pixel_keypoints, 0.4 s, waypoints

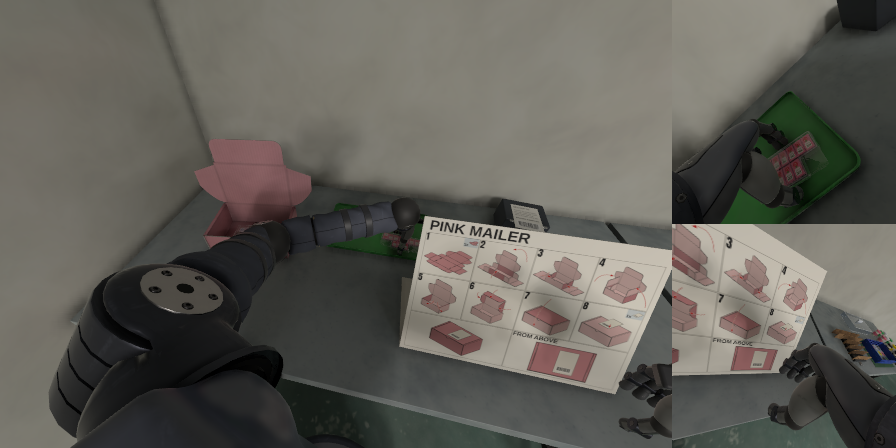R 438 268 378, -7 67 73, 70 -49 52, 46, tips 14 16 124, 21 77 125, 3 78 125, -12 78 122, -27 80 109. L 205 52 790, 0 73 69, -32 65 -69, 66, tips 15 -6 125, 24 -87 125, 6 -87 125, -10 -40 66, -21 -39 60. Base. Head 44 43. Camera 596, 0 -73 -68

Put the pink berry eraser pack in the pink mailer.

R875743500790796504795742497t500500500i500500500m500499500r500500500l500501500 L572481501563537505567512497t500496500i500507500m500506500r500500500l500500499 B500500500 E499500
